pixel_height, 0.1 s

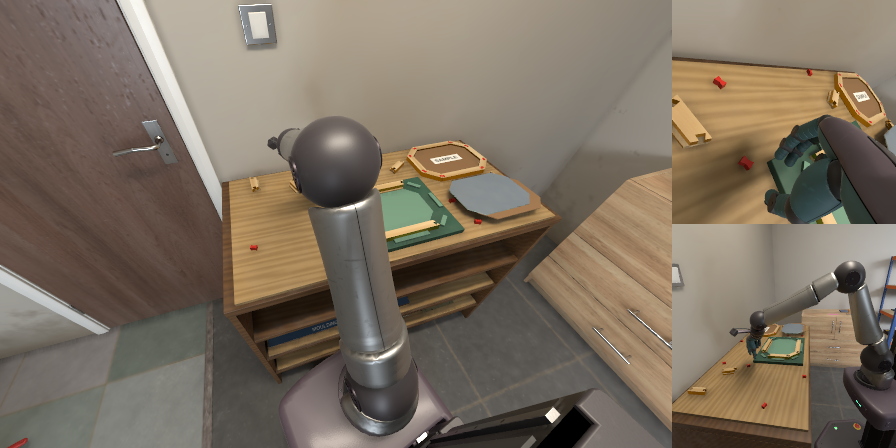R -49 514 644, 0 100 0, 56 0 83, 34, tips 15 22 124, 23 72 125, 7 72 125, -10 40 66, -21 39 60. Base. Camera 603, 0 73 68, 100 0 0

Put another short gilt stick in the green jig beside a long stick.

R301180088500525500501t500500500i500500500m500501500r500500500l500500499 B500500500
